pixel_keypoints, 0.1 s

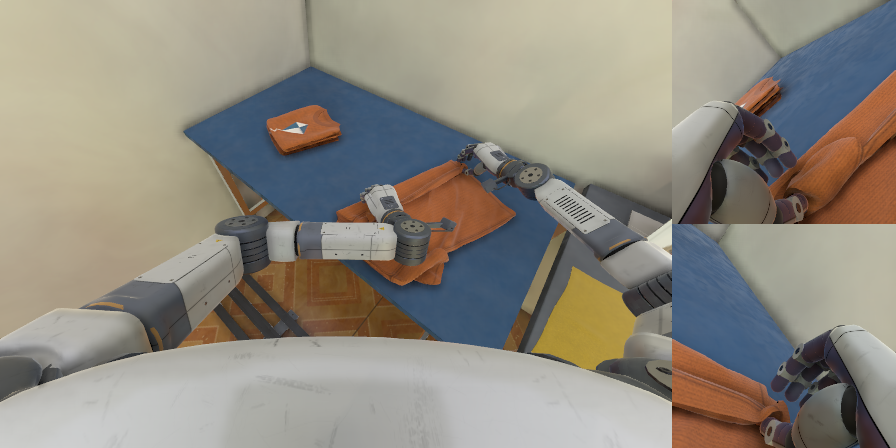R 411 -190 754, -15 4 99, -24 -97 0, 23, tips 15 28 124, 21 66 125, 4 66 125, -13 62 122, -28 64 109. L 120 -52 657, -10 10 99, 18 98 -8, 23, tips 15 -28 124, 21 -66 125, 4 -65 125, -13 -64 122, -28 -64 109. Base. Head 0 57. Camera 563, 0 -54 -84

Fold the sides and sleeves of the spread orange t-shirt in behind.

R656392500627418500624403500t499500501i500500500m500500500r500503500l501503500 L556457500543480501540462500t500499501i500501500m500501501r500500500l500497500
